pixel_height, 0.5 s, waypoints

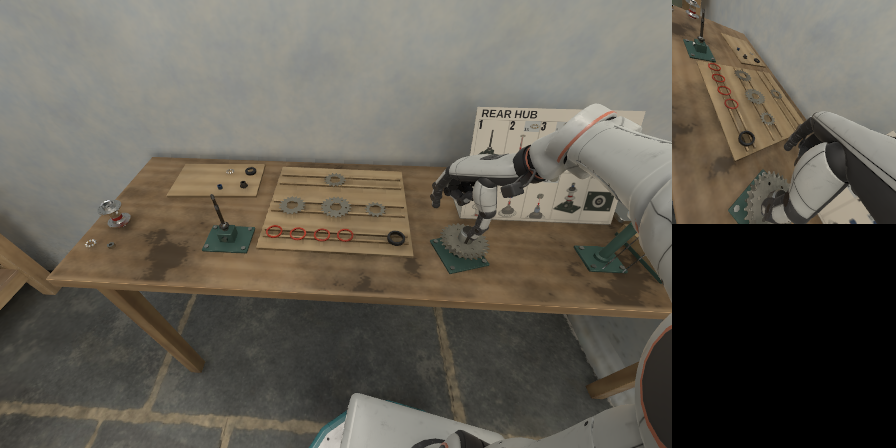R 276 477 476, -1 100 0, -49 -1 87, 63, tips 21 10 177, 22 126 178, 9 62 106, -14 57 94, -30 56 85. Base. Camera 604, 0 72 69, 100 0 0

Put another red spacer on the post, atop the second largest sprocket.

R415217109501523500473t501518485i500481489m500500500r500500500l500500500 B500499500
